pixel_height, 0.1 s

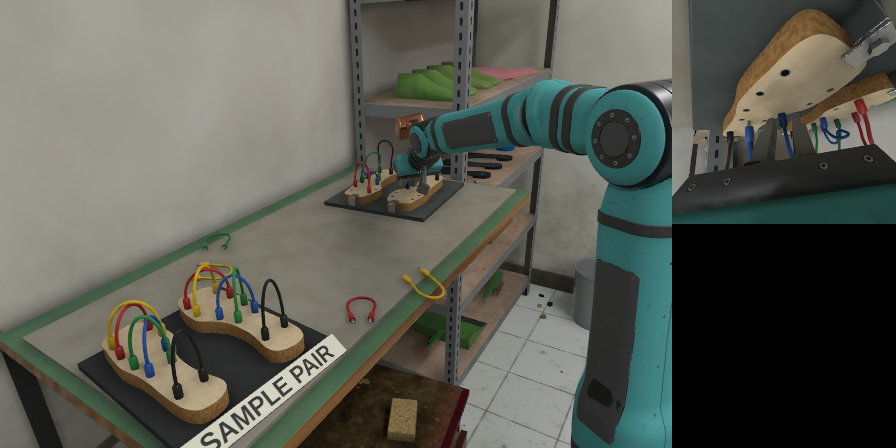R 165 430 1250, -15 70 70, -98 0 -22, 22. Camera 490, -2 39 92, 100 6 0

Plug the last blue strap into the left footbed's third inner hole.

R408181062
